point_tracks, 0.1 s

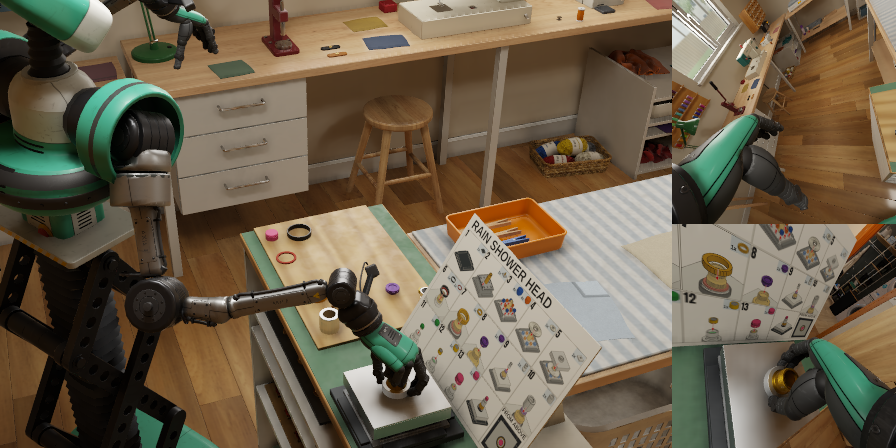R 111 288 1557, -1 84 54, 92 21 -31, 43, tips 15 17 124, 25 75 125, 7 76 125, -10 43 56, -22 41 51. L -327 -391 2000, 0 83 56, -61 44 -66, 96, tips 15 12 123, 21 -106 124, 4 -106 125, -13 -107 122, -28 -104 102. Base. Camera 1189, 0 -83 -56
0: (399.4, 330.5, 1.492)
1: (379.5, 376.7, 1.567)
2: (412.6, 386.2, 1.547)
3: (0.015, 0.017, 0.124)
4: (0.025, 0.075, 0.125)
5: (0.007, 0.076, 0.125)
6: (-0.010, 0.043, 0.056)
7: (-0.022, 0.041, 0.051)
10: (190.1, 5.3, 1.933)
11: (176.7, 63.2, 1.961)
12: (212.3, 47.7, 2.038)
13: (0.015, 0.012, 0.123)
14: (0.021, -0.106, 0.124)
15: (0.004, -0.106, 0.125)
16: (-0.013, -0.107, 0.122)
17: (-0.028, -0.104, 0.102)
base: (0.000, 0.000, 0.000)

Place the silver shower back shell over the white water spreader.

0: (399.0, 336.7, 1.500)
1: (383.2, 383.5, 1.572)
2: (408.4, 390.8, 1.557)
3: (0.017, 0.045, 0.117)
4: (0.023, 0.061, 0.122)
5: (0.006, 0.062, 0.121)
6: (-0.010, 0.042, 0.056)
7: (-0.021, 0.041, 0.052)
10: (190.0, 5.2, 1.933)
11: (176.7, 63.2, 1.962)
12: (212.2, 47.7, 2.038)
